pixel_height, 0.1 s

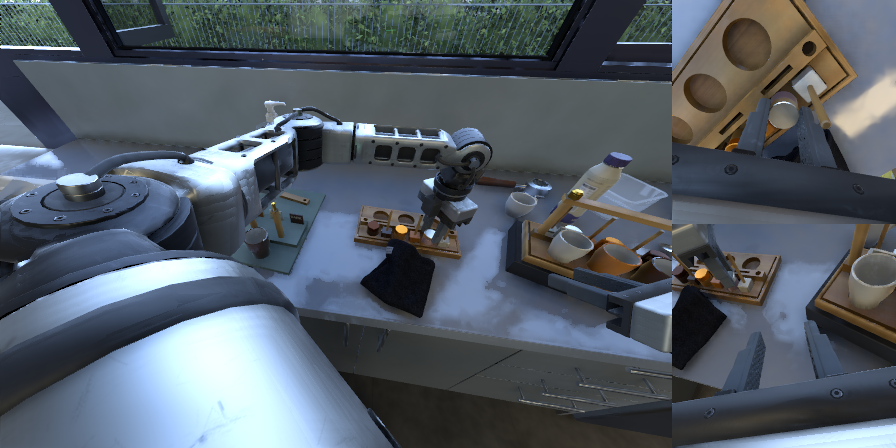R 377 316 191, -19 58 80, 97 0 23, 41. L 228 392 363, 1 100 1, 35 1 -93, 28. Base. Head 48 45. Camera 439, 0 71 71, 100 0 0

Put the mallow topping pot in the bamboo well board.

R571278124 L430232046500500500515 B500500500
